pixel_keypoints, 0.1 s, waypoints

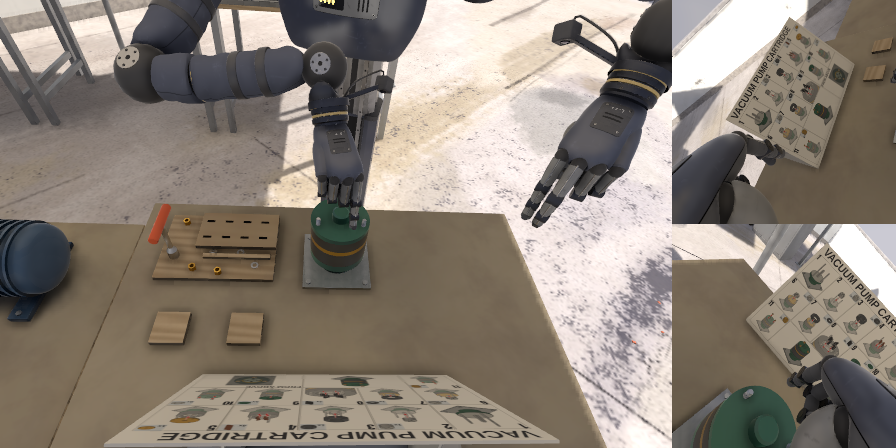R 12 -42 657, -8 67 74, 30 72 -62, 71, tips 15 -12 123, 16 103 125, 6 43 74, -10 40 66, -22 39 59. L 300 -45 520, -6 66 75, 62 -56 55, 96, tips 15 12 123, 23 -105 125, 7 -106 126, -10 -40 66, -21 -39 60. Base. Camera 1490, 6 -66 -75

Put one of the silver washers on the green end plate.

R512381499497441497512489502t500504501i500500500m500500499r500500500l500500499 L760340499720422498697482502t499499501i499500500m499500500r500500500l500500499 B500500500
